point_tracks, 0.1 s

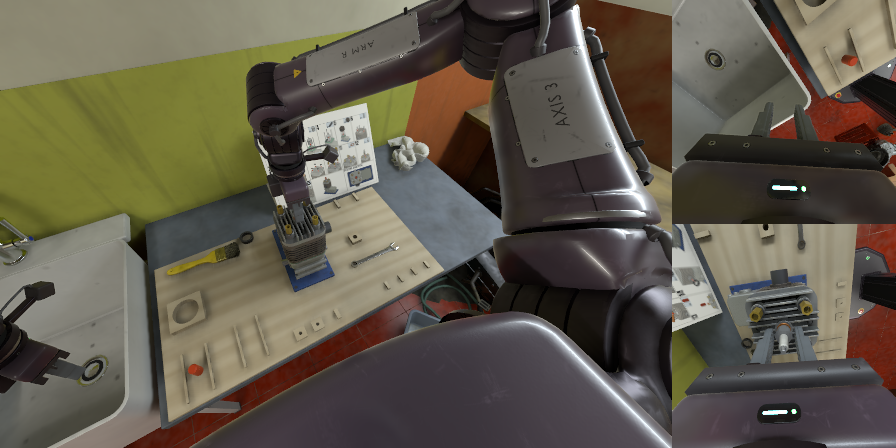R -93 -30 596, 0 61 79, 37 74 -57, 30. L -492 265 461, -1 65 76, 97 19 -15, 30. Base. Head -28 52. Camera 1500, 0 -61 -79
0: (288.1, 170.9, 0.501)
1: (292.8, 202.9, 0.610)
2: (298.6, 217.8, 0.582)
10: (0.1, 350.5, 0.370)
11: (76.6, 372.1, 0.457)
12: (54.2, 364.7, 0.464)
base: (0.000, 0.000, 0.000)
head: (-0.490, 0.908)

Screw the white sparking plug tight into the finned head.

0: (288.4, 170.8, 0.501)
1: (293.3, 207.7, 0.601)
2: (298.4, 212.5, 0.592)
10: (0.3, 350.4, 0.370)
11: (76.6, 372.1, 0.457)
12: (54.3, 364.6, 0.464)
